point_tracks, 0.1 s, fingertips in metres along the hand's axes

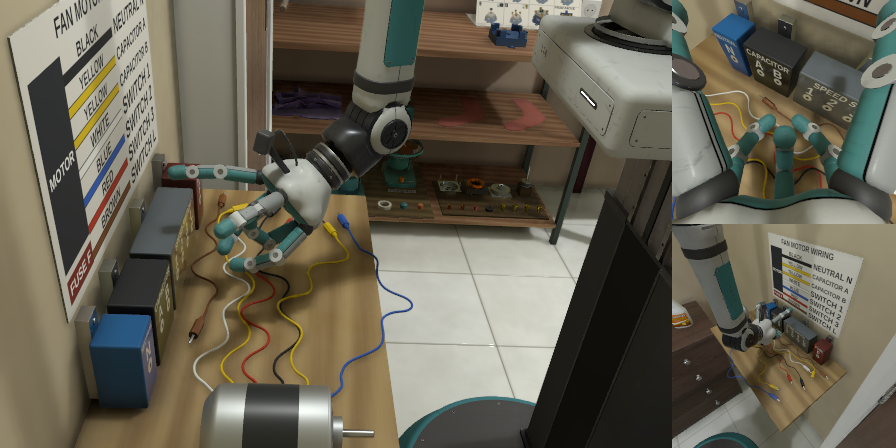R -133 34 807, -75 66 -8, 1 14 99, 89, tips 0 -119 127, 112 -36 129, 11 15 146, 13 -17 93, -18 -6 147. Base. Camera 556, 7 -84 -53
0: (301.0, 187.8, 0.817)
1: (221.7, 245.2, 0.753)
2: (237.0, 253.5, 0.861)
3 thumb: (0.000, -0.119, 0.127)
4 index: (0.112, -0.036, 0.129)
5 middle: (0.011, 0.015, 0.146)
6 ring: (0.013, -0.017, 0.093)
7 little: (-0.018, -0.006, 0.147)
base: (0.000, 0.000, 0.000)

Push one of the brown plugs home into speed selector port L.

0: (288.1, 197.2, 0.826)
1: (219.9, 261.7, 0.752)
2: (225.4, 266.9, 0.860)
5 middle: (0.010, 0.015, 0.146)
6 ring: (0.013, -0.017, 0.094)
